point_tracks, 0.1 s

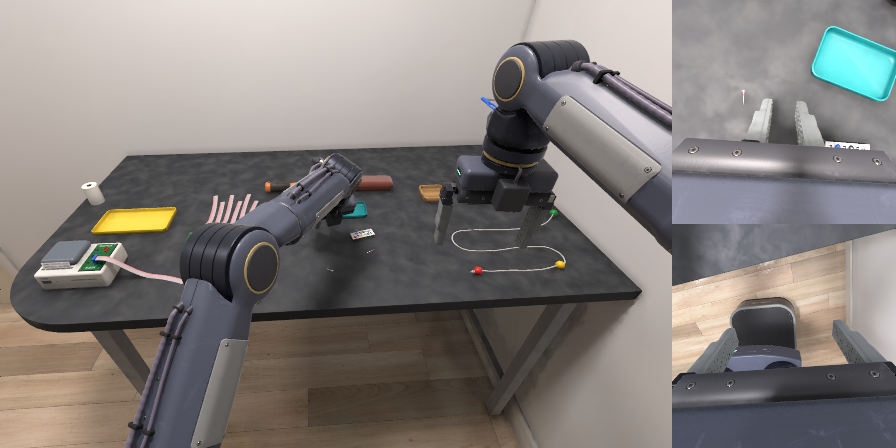R 215 19 489, 0 79 62, 100 4 -5, 110. L -31 -5 844, -17 40 90, 94 -21 27, 26. Camera 558, 0 -79 -62
0: (506.1, 163.1, 0.415)
1: (435.8, 234.0, 0.492)
2: (525.2, 237.8, 0.486)
10: (330.6, 199.3, 0.736)
11: (331.5, 219.1, 0.850)
12: (314.3, 222.9, 0.838)

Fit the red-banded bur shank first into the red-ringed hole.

0: (505.9, 163.1, 0.415)
1: (435.6, 234.1, 0.492)
2: (525.1, 237.7, 0.486)
10: (314.2, 196.3, 0.746)
11: (318.1, 219.4, 0.857)
12: (300.9, 223.2, 0.844)
